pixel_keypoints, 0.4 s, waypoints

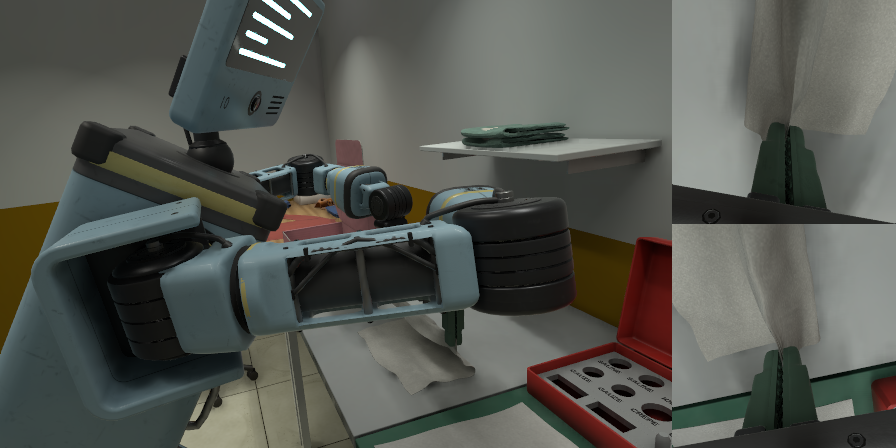R 205 198 743, 9 97 25, 96 -15 24, 2. L 135 156 947, 10 97 24, -95 16 -25, 2. Base. Camera 466, -10 -97 -24

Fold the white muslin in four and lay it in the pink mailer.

R593602494591698495599695493 L539549495540626496546624494 B500500500
